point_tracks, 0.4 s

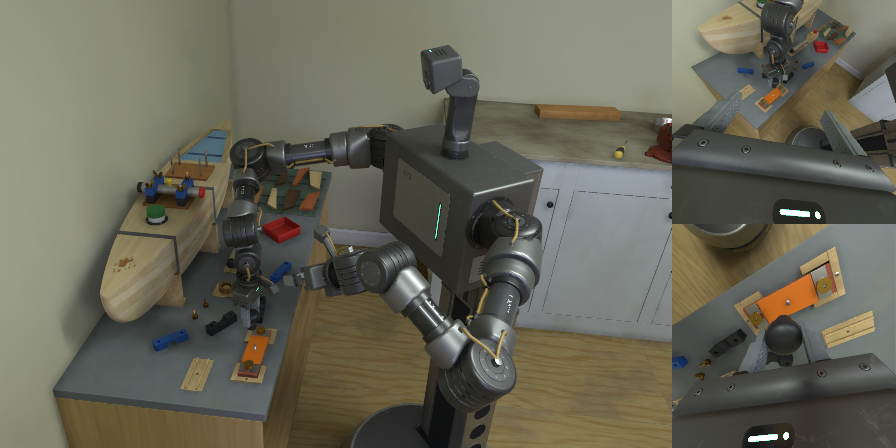R -238 261 1749, -3 85 53, -36 48 -80, 44. L -47 106 1330, -40 9 91, 89 -19 41, 110. Base. Camera 1273, 4 -85 -52
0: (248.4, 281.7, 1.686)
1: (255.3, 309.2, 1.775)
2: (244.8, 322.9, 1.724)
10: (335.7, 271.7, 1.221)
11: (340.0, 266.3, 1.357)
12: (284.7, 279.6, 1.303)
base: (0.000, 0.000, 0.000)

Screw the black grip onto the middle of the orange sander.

0: (247.9, 290.7, 1.691)
1: (253.3, 318.8, 1.776)
2: (245.4, 330.8, 1.731)
10: (335.5, 271.1, 1.222)
11: (339.8, 265.8, 1.358)
12: (284.6, 279.1, 1.304)
